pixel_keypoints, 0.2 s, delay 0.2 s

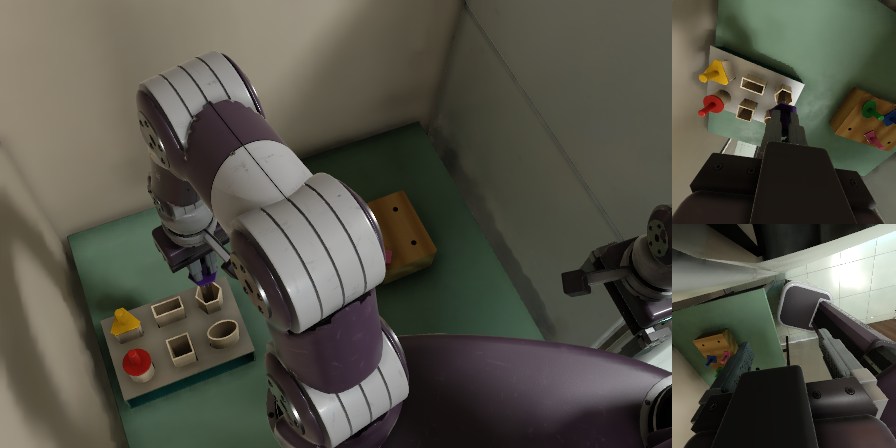R 337 115 938, -5 47 88, 35 83 -43, 94. L -194 60 1085, -5 47 88, 82 -48 30, 12. Base. Camera 1175, 5 -47 -88

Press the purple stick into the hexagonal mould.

R807577500745577500791698500 L359520526374570522363580526 B500500500
